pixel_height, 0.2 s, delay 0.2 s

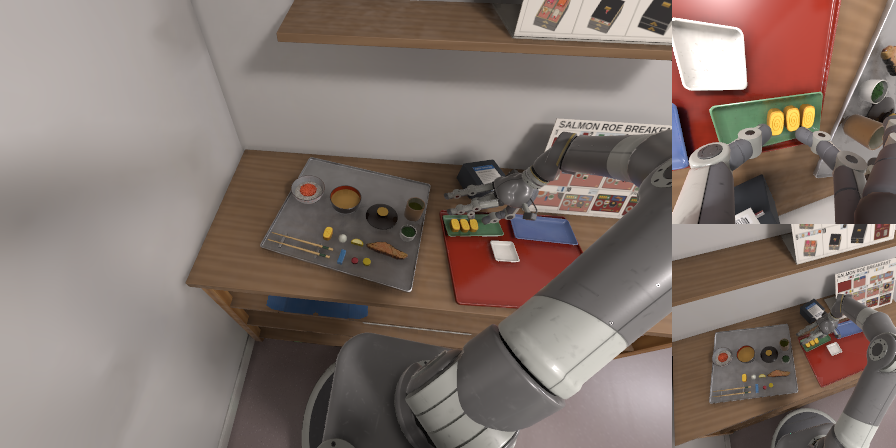R 453 696 517, -34 94 3, -94 -34 7, 31, tips 0 -29 176, 30 124 157, 0 26 178, -30 124 157. Base. Camera 766, 0 82 57, 100 0 0

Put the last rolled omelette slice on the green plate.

R481209106499505500521t500490500i500499501m500511500r500500501 B500500500
